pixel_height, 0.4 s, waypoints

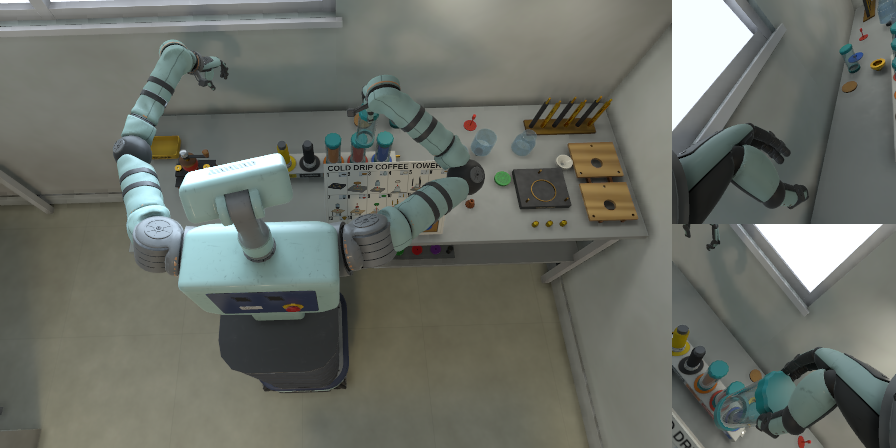R 81 970 761, 1 100 -1, -12 1 99, 53, tips 13 7 104, 18 73 105, 3 73 105. L -379 1059 950, 0 100 0, -53 0 -85, 40, tips 13 -13 105, 18 -66 105, 4 -65 105. Base. Camera 1419, -1 92 40, 100 1 0

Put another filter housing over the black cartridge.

R320100422501499501486t501515499i500491500m500493500 L217081359500500500501t500500500i500500501m500500500 B500500500
